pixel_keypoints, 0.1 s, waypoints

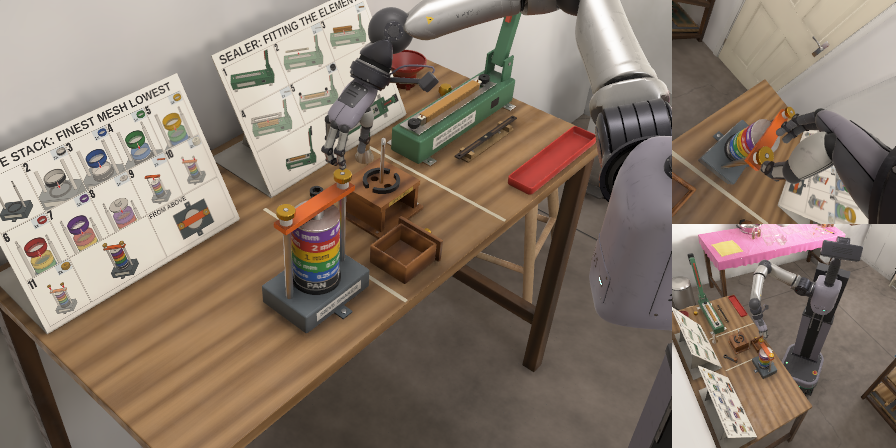R 23 -111 1320, -1 75 66, -70 46 -54, 38, tips 12 14 104, 20 65 105, 5 65 105, -8 34 56. Base. Camera 1054, 1 -76 -65

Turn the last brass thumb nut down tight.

R525287493532370498513400490t500499500m500500501r500500500 B500500500
